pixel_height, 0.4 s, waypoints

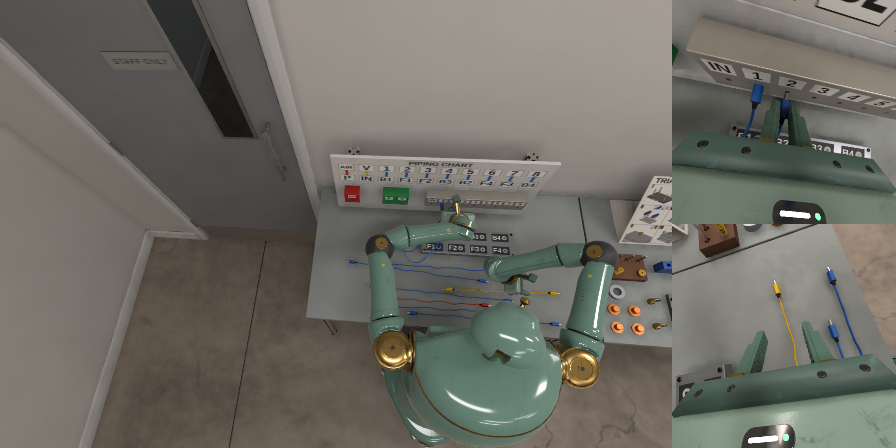R 579 1437 360, 69 72 -11, -15 0 -99, 49. L 335 1362 636, 7 74 67, 99 0 -10, 13. Base. Camera 1520, -8 91 40, 100 8 0

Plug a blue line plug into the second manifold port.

R525285084 L452208158500500500487 B500500500
